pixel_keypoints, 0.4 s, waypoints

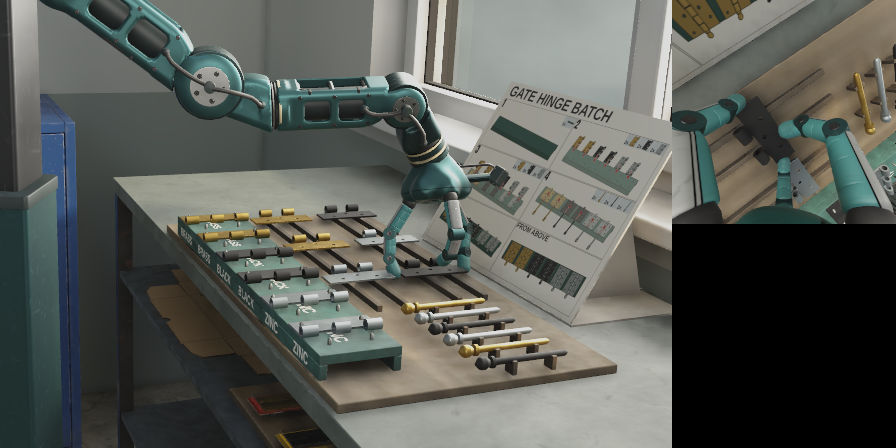R 152 59 1471, 8 100 -5, -60 1 -80, 69, tips 0 -58 152, 2 1 139, -58 34 152. Base. Camera 476, 5 -96 -26

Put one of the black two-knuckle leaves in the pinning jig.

R597393491618518487591520495t500538492i500500501m554472486 B500500500
